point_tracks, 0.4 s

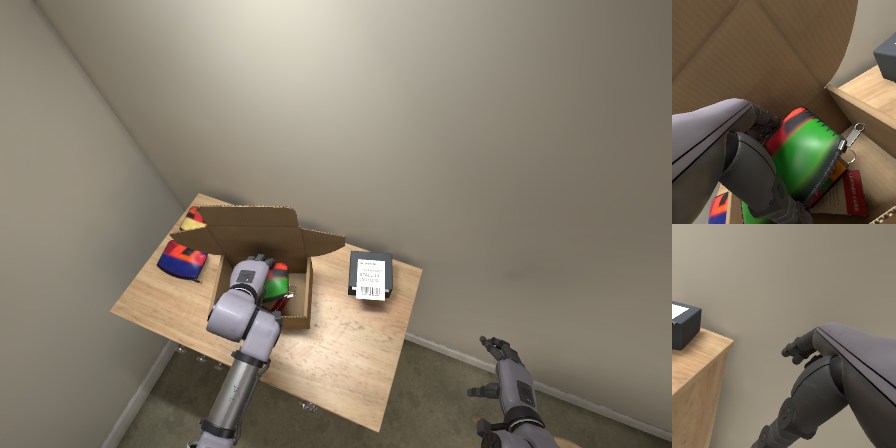R 324 321 730, -18 15 97, 41 -89 22, 96, tips 15 -12 123, 26 105 124, 5 106 125, -16 106 122, -40 102 103. L -185 153 824, -7 38 92, -9 92 -39, 96, tips 12 6 124, 26 -111 122, 5 -101 127, -15 -99 124, -37 -89 109. Base. Camera 1765, 0 -52 -85
0: (518.4, 383.2, 0.613)
1: (471.3, 391.7, 0.717)
2: (487.4, 341.0, 0.743)
3: (0.015, -0.012, 0.123)
4: (0.026, 0.105, 0.124)
5: (0.005, 0.106, 0.125)
6: (-0.016, 0.106, 0.122)
7: (-0.040, 0.102, 0.103)
10: (254.7, 271.9, 0.714)
11: (257.8, 306.7, 0.802)
12: (265.9, 261.4, 0.847)
13: (0.012, 0.006, 0.124)
14: (0.026, -0.111, 0.122)
15: (0.005, -0.101, 0.127)
16: (-0.015, -0.099, 0.124)
17: (-0.037, -0.089, 0.109)
base: (0.000, 0.000, 0.000)

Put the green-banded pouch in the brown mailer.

0: (518.3, 383.1, 0.613)
1: (471.2, 391.6, 0.717)
2: (487.3, 340.8, 0.743)
10: (260.7, 282.5, 0.770)
11: (263.5, 311.1, 0.861)
12: (270.0, 273.6, 0.900)
13: (0.012, -0.008, 0.126)
14: (0.026, -0.107, 0.124)
15: (0.005, -0.094, 0.128)
16: (-0.015, -0.093, 0.124)
17: (-0.038, -0.090, 0.109)
